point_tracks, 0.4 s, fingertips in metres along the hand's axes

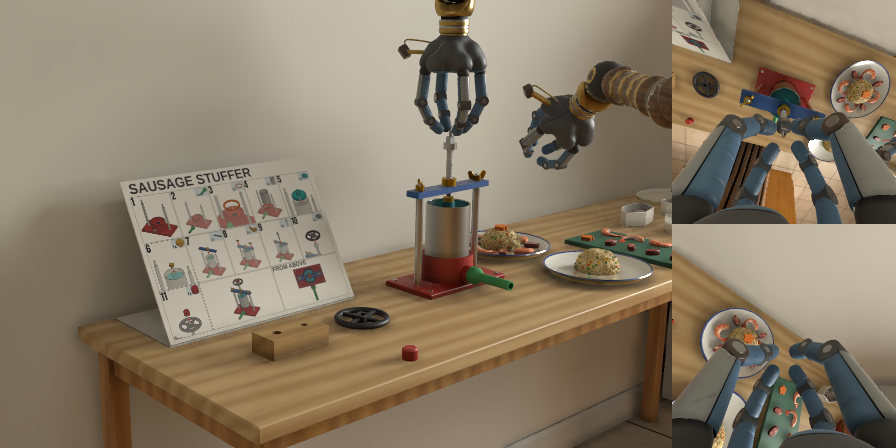R 454 -166 2146, -31 42 86, 90 -17 41, 28, tips 0 -24 179, 24 0 179, 0 24 179, -23 0 179. L 232 -199 1930, 0 97 24, -24 -23 94, 33, tips 0 26 178, 26 -2 178, -3 -26 178, -26 2 178. Base. Camera 591, 0 -97 -24
0: (565.2, 121.8, 2.044)
1: (528.9, 150.6, 2.137)
2: (546.3, 147.5, 2.156)
3 thumb: (0.000, -0.024, 0.179)
4 index: (0.024, 0.000, 0.179)
5 middle: (0.000, 0.024, 0.179)
6 ring: (-0.023, 0.000, 0.179)
10: (451.9, 64.1, 1.902)
11: (445.5, 122.7, 1.955)
12: (454.8, 126.1, 1.905)
13 thumb: (0.000, 0.026, 0.178)
14 index: (0.026, -0.002, 0.178)
15 middle: (-0.003, -0.026, 0.178)
16 ring: (-0.026, 0.002, 0.178)
base: (0.000, 0.000, 0.000)

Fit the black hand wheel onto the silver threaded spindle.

0: (565.1, 121.8, 2.044)
1: (529.0, 150.5, 2.137)
2: (546.2, 147.5, 2.156)
3 thumb: (0.000, -0.023, 0.179)
10: (451.8, 53.0, 1.897)
11: (445.2, 112.0, 1.951)
12: (455.0, 115.2, 1.899)
13 thumb: (0.000, 0.028, 0.179)
14 index: (0.027, -0.001, 0.178)
15 middle: (0.000, -0.027, 0.179)
16 ring: (-0.027, 0.000, 0.179)
